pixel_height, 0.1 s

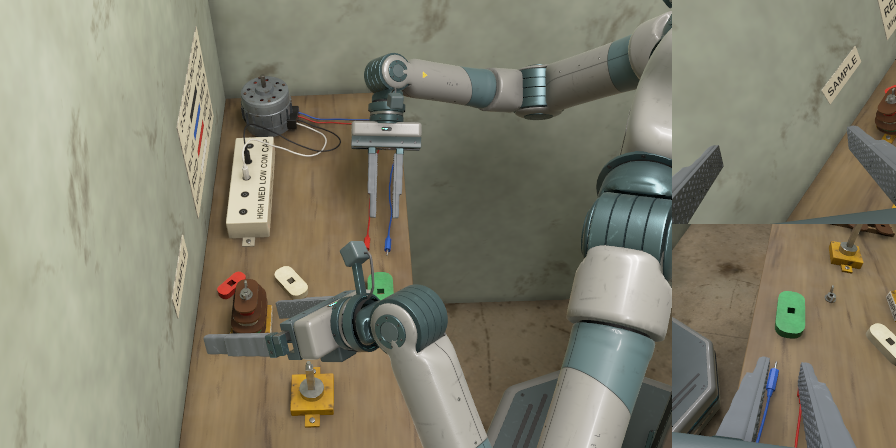R 31 1185 1167, -6 66 -75, -100 -5 3, 30. L -160 942 722, -78 49 38, 59 40 70, 128. Base. Camera 1257, -4 72 69, 100 5 0

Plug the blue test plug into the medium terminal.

R387218055490506495500 L250325315500500500500 B500500500
